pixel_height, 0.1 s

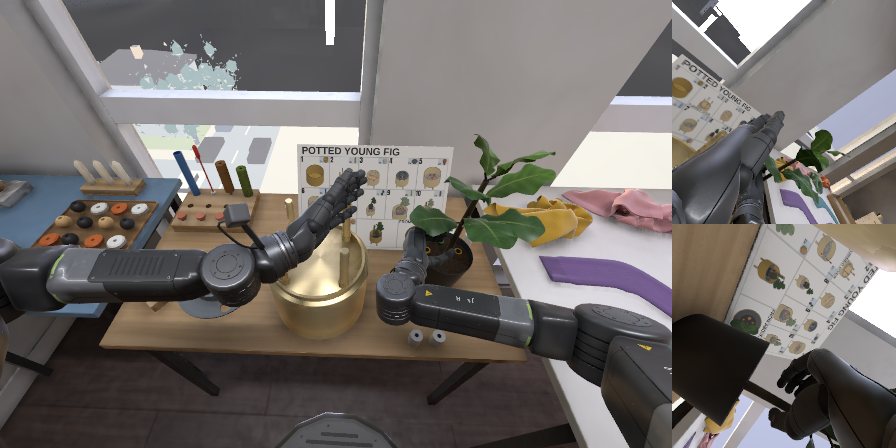R 249 512 402, 93 17 33, -33 0 94, 28, tips 15 25 124, 21 68 125, 4 68 125, -13 67 122, -28 70 109. L 60 315 298, 100 0 -7, -7 0 -100, 30, tips 55 -104 74, 26 -144 97, 5 -153 102, -17 -145 98, -39 -122 87. Base. Head 3 46. Camera 682, 0 74 67, 100 0 0

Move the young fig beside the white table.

R449243166500500500492t499504500i500495500m500495500r500494500l500495500 L374218366500500500499m500500500r500500500l499499498 B500500500
